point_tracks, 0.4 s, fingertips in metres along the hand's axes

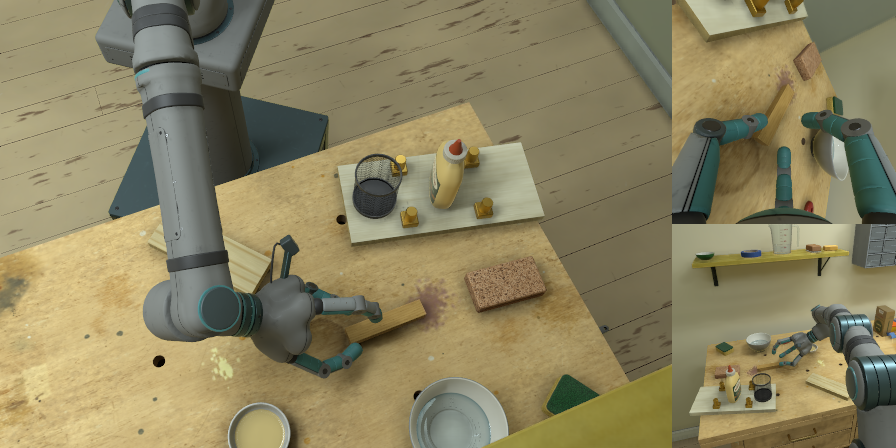R 30 153 964, 80 16 58, 42 55 -72, 55, tips 0 -37 179, 33 19 179, -33 19 179. Camera 1003, 2 -41 -91
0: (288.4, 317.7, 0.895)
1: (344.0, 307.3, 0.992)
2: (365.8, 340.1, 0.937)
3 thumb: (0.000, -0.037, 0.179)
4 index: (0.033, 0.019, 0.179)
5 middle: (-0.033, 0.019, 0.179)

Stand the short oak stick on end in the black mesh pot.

0: (293.7, 321.3, 0.916)
1: (352.2, 317.6, 1.001)
2: (364.3, 335.8, 0.970)
3 thumb: (0.000, -0.027, 0.175)
4 index: (0.020, 0.012, 0.174)
5 middle: (-0.018, 0.010, 0.173)
